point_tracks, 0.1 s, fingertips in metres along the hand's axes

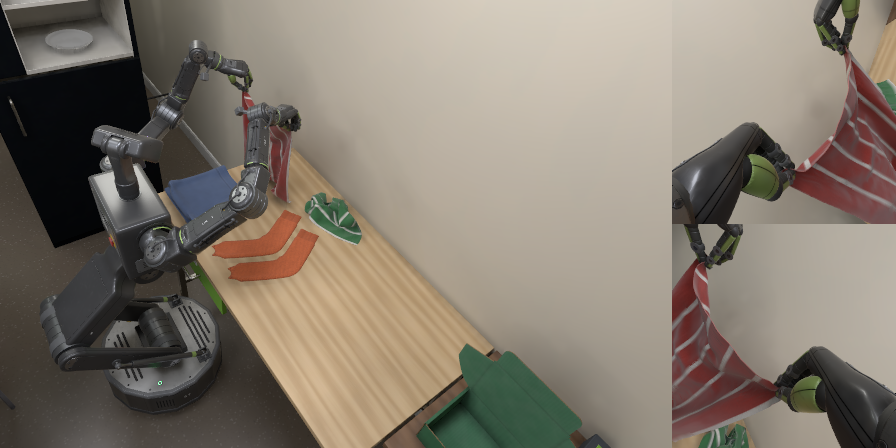R -170 -344 1648, 22 46 86, 37 -85 37, 0, tips 15 47 124, 23 53 127, 4 49 124, -13 47 121, -28 49 110. L -347 -526 1782, 21 46 86, -98 15 15, 0, tips 16 -36 123, 21 -47 125, 4 -44 124, -12 -47 122, -27 -49 110. Base. Camera 2217, 14 -68 -72
0: (276.6, 104.3, 1.545)
1: (286.4, 129.3, 1.645)
2: (288.6, 125.0, 1.652)
3 thumb: (0.015, 0.047, 0.124)
4 index: (0.023, 0.053, 0.127)
5 middle: (0.004, 0.049, 0.124)
6 ring: (-0.013, 0.047, 0.121)
7 little: (-0.028, 0.049, 0.110)
10: (233.2, 64.1, 1.679)
11: (243.1, 88.0, 1.784)
12: (248.0, 87.0, 1.781)
13 thumb: (0.016, -0.036, 0.123)
14 index: (0.021, -0.047, 0.125)
15 middle: (0.004, -0.044, 0.124)
16 ring: (-0.012, -0.047, 0.122)
17 little: (-0.027, -0.049, 0.110)
base: (0.000, 0.000, 0.000)

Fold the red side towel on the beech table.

0: (276.8, 100.3, 1.535)
1: (286.6, 125.8, 1.634)
2: (288.9, 121.4, 1.642)
3 thumb: (0.020, 0.082, 0.102)
4 index: (0.018, 0.028, 0.114)
5 middle: (0.005, 0.040, 0.119)
10: (233.1, 60.0, 1.668)
11: (243.1, 84.3, 1.773)
12: (248.0, 83.3, 1.770)
13 thumb: (0.017, -0.049, 0.118)
14 index: (0.020, -0.038, 0.121)
15 middle: (0.004, -0.041, 0.123)
17 little: (-0.028, -0.050, 0.110)
